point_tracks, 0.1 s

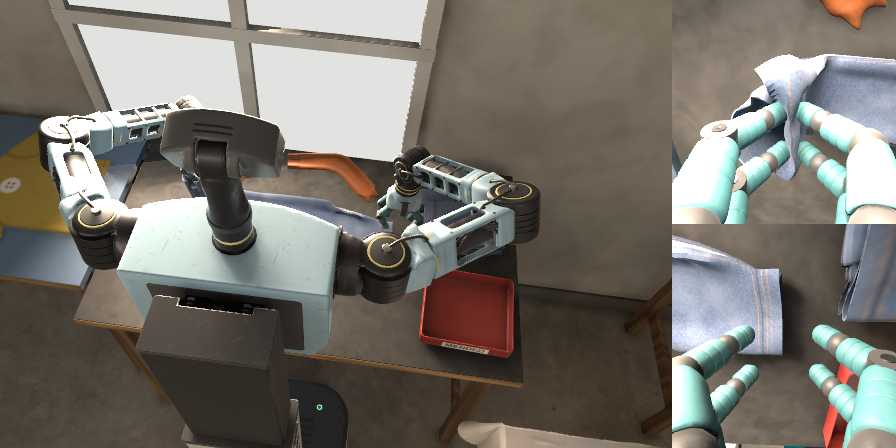R 159 -8 1442, -6 57 82, 99 13 -2, 44, tips 19 -30 131, 19 30 131, -19 30 131, -19 -30 131. L -363 -132 1505, -11 56 82, 99 17 2, 1, tips 18 15 130, 19 -2 130, -19 0 130, -19 17 129. Base. Camera 2048, 2 -57 -82
0: (404.7, 190.8, 1.343)
1: (384.9, 218.2, 1.442)
2: (409.6, 221.5, 1.441)
3: (0.019, -0.030, 0.131)
4: (0.019, 0.030, 0.131)
5: (-0.019, 0.030, 0.131)
6: (-0.019, -0.030, 0.131)
10: (194.6, 142.9, 1.406)
11: (202.7, 174.2, 1.505)
12: (194.8, 172.8, 1.504)
13: (0.018, 0.015, 0.130)
14: (0.019, -0.002, 0.130)
15: (-0.019, 0.000, 0.130)
16: (-0.019, 0.017, 0.129)
base: (0.000, 0.000, 0.000)

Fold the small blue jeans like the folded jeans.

0: (404.6, 190.8, 1.343)
1: (384.7, 218.2, 1.442)
2: (409.6, 221.5, 1.441)
6: (-0.019, -0.029, 0.131)
10: (207.1, 142.5, 1.399)
11: (211.8, 173.5, 1.498)
12: (204.4, 172.0, 1.496)
13: (0.018, -0.012, 0.115)
14: (0.019, 0.035, 0.099)
15: (-0.019, 0.034, 0.100)
16: (-0.019, -0.020, 0.107)
